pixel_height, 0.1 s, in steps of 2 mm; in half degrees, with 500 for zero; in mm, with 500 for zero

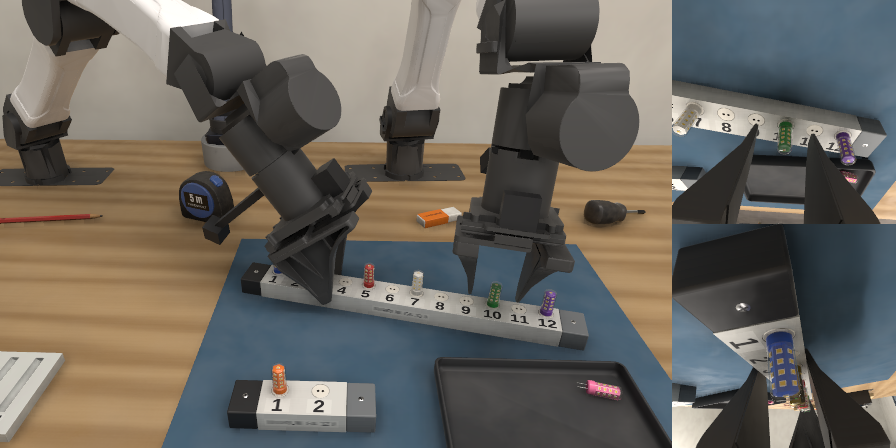R -12 335 448, 58 80 -16, 26 0 97, 35. L 160 311 412, -9 97 -24, 96 2 -27, 44. Camera 1154, 0 50 87, 100 0 0

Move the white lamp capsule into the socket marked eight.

R325283410500500500490 L489266432500500500500
